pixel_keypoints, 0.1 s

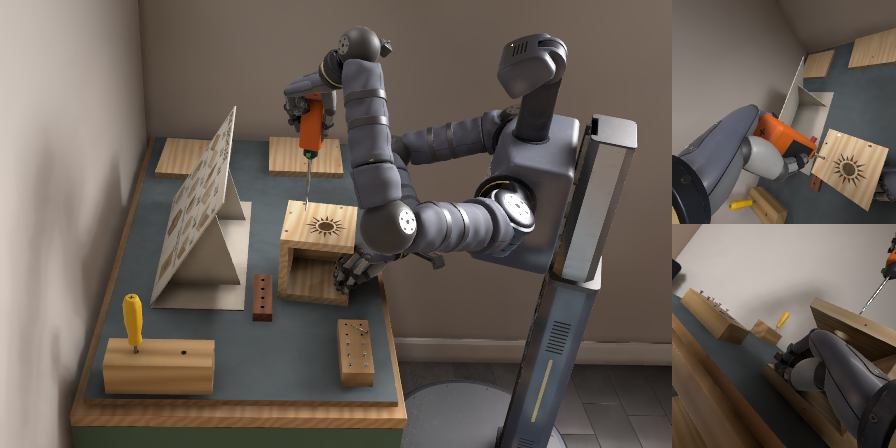R 24 139 1703, -62 78 -6, -44 -42 -79, 0, tips 14 52 121, 22 57 126, 3 55 127, -12 50 122, -28 49 109. L -52 -185 1528, -11 84 53, 76 41 -50, 32, tips 33 -22 124, 21 -72 125, 6 -66 124, -10 -43 56, -22 -42 51. Base. Camera 1093, 8 -83 -55

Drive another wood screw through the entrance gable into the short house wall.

R543535502511604502507599502t502499501i499494498m501493497r500498499l500500500 L466258522467350524453340518t495468490i499520495m500513495r500500500l501501501 B500500500
